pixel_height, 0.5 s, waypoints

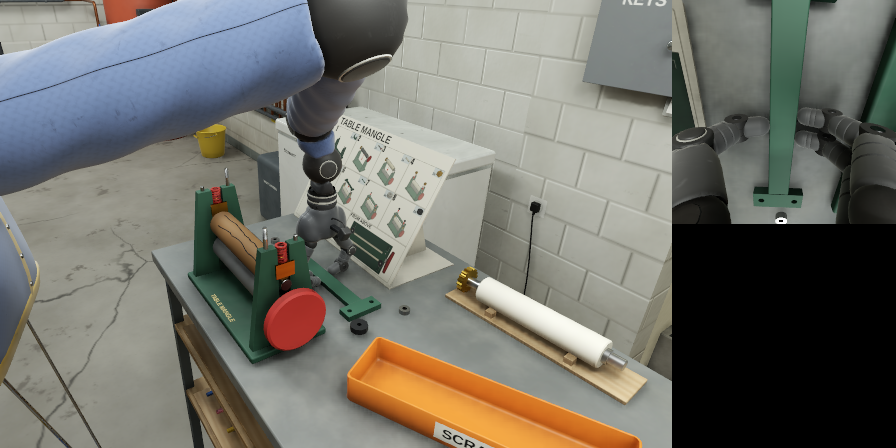R -22 578 880, 0 100 0, -82 0 -57, 30, tips 0 -28 159, 15 25 160, -15 25 160. Camera 581, 1 45 89, 100 -2 0

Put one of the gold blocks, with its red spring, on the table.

R319237107500446500512t500495500i500507500m500507500
